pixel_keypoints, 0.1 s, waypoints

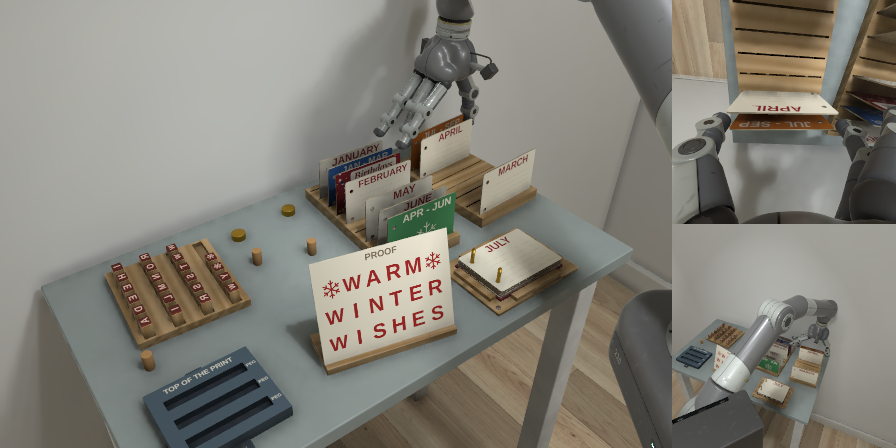R 195 -186 1233, -5 83 56, -78 31 -54, 146, tips 0 -86 176, 30 125 157, 0 83 178, -30 123 159. Base. Camera 692, -2 -80 -60

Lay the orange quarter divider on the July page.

R609262500626340496572367505t500512500i500499501m500487500r500503497 B500500499
